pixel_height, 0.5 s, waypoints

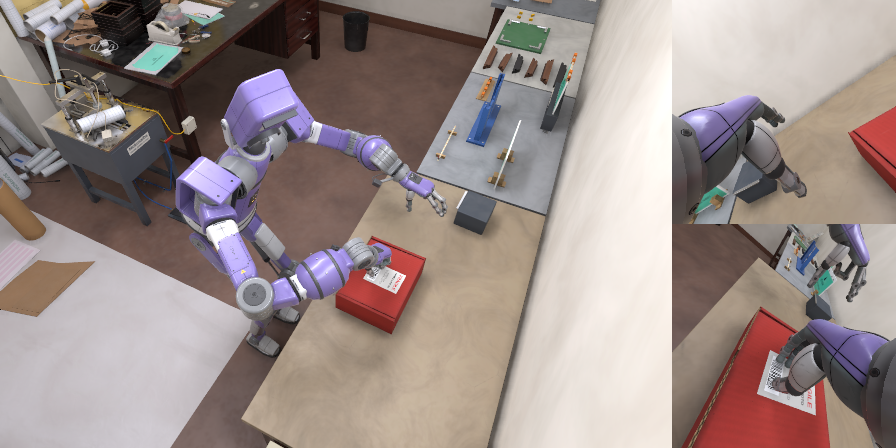R 131 1165 779, 8 100 -5, 62 -1 79, 24, tips 15 27 124, 24 66 126, 6 67 125, -10 40 66. L 298 1084 955, 33 93 -18, -82 38 44, 96, tips 15 12 123, 24 -104 125, 7 -106 125, -10 -40 66. Base. Camera 1269, 0 77 64, 100 -1 0

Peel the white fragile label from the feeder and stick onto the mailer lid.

R373269093500500500500t501501500i500500500m500500500r500500500 L425209185500500500500t500501501i500498500m500500500r500500500 B500500500
